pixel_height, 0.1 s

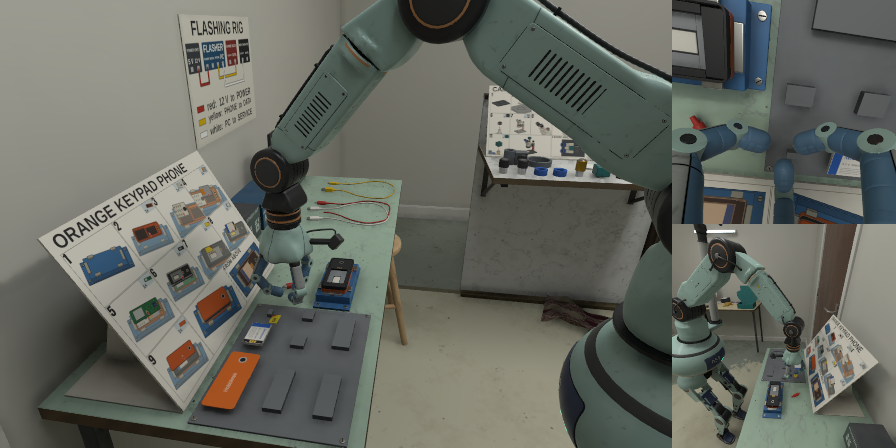R -91 460 692, 1 100 0, -54 0 -84, 22, tips 0 -21 131, 15 9 131, -15 9 131. Base. Camera 496, 0 41 91, 100 1 0

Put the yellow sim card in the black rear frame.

R279302028500473500495t500501500i499500500m501500499 B500500500
